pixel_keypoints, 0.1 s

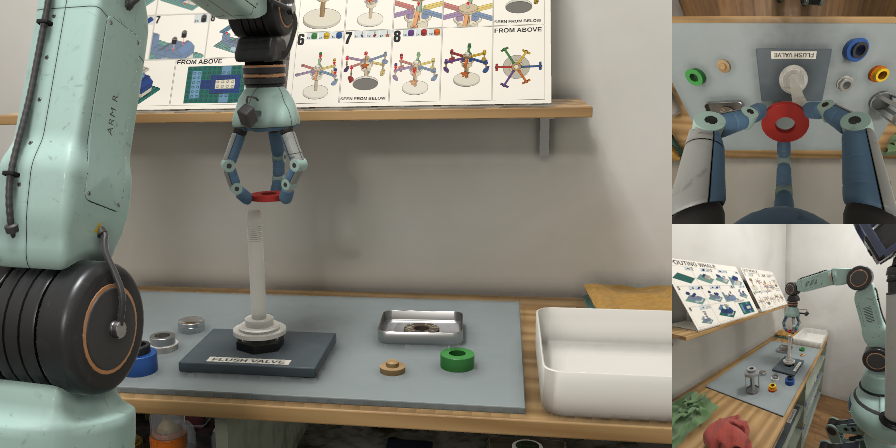R -94 -44 1196, 3 98 19, -75 -11 65, 48, tips 0 -30 145, 28 16 146, -30 17 146. Base. Camera 450, -3 -98 -20

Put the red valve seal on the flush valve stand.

R415327506431456511406451502t500527488i464482480m536479480 B500500500
